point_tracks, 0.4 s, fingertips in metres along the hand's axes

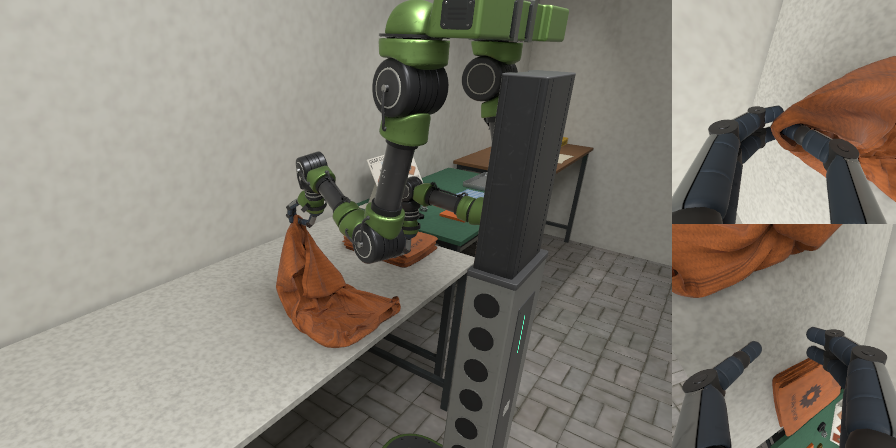R 189 82 1724, -44 66 61, -65 -70 29, 49, tips 0 -34 145, 12 33 146, -12 33 146. L -130 -13 1580, -49 46 74, 70 72 2, 0, tips 0 3 139, 12 -9 145, -12 -7 144. Base. Camera 1670, 3 -93 -36
0: (406.5, 223.6, 1.652)
1: (395.2, 253.1, 1.714)
2: (381.9, 239.1, 1.734)
3 thumb: (0.000, -0.034, 0.145)
4 index: (0.012, 0.033, 0.146)
5 middle: (-0.012, 0.033, 0.146)
10: (311.7, 200.5, 1.491)
11: (297.0, 221.0, 1.580)
12: (292.7, 216.6, 1.580)
13 thumb: (0.000, 0.003, 0.139)
14 index: (0.012, -0.009, 0.145)
15 middle: (-0.012, -0.007, 0.144)
base: (0.000, 0.000, 0.000)

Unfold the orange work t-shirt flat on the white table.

0: (406.5, 223.6, 1.651)
1: (395.3, 253.1, 1.714)
2: (381.9, 239.1, 1.734)
3 thumb: (0.000, -0.033, 0.145)
4 index: (0.012, 0.032, 0.147)
5 middle: (-0.012, 0.032, 0.146)
10: (303.5, 190.2, 1.491)
11: (288.8, 208.3, 1.585)
12: (285.0, 203.5, 1.585)
13 thumb: (0.000, -0.016, 0.128)
14 index: (0.012, 0.012, 0.134)
15 middle: (-0.012, 0.012, 0.134)
